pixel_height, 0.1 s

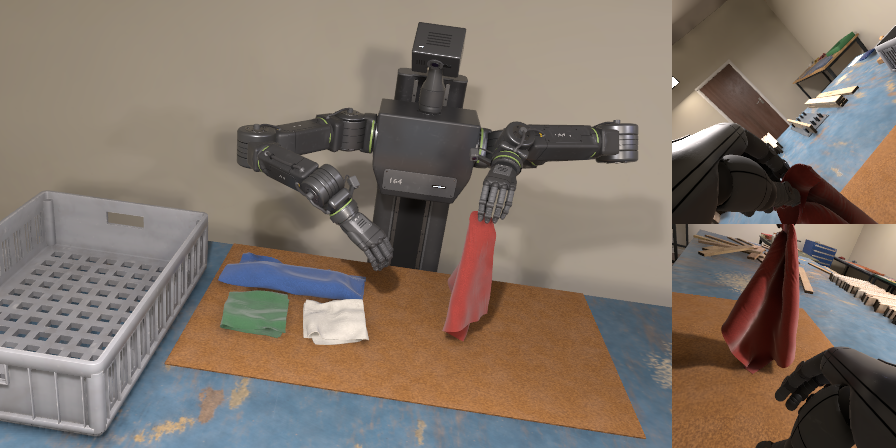R 159 672 1325, 31 91 27, 73 -4 -68, 36, tips 12 15 105, 18 64 105, 4 64 105, -11 64 103, -23 66 92. L 360 534 1277, -16 91 -38, 33 41 85, 0, tips 13 -40 105, 17 -54 105, 4 -51 105, -11 -46 102, -24 -48 92. Base. Camera 807, 4 41 91, 99 -10 0

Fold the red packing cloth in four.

R376258129490485508499t500500500i500500500m500500500r500500500l500500500 L495226253503500499499t502478490i500512496m500507498r500500500l500500500
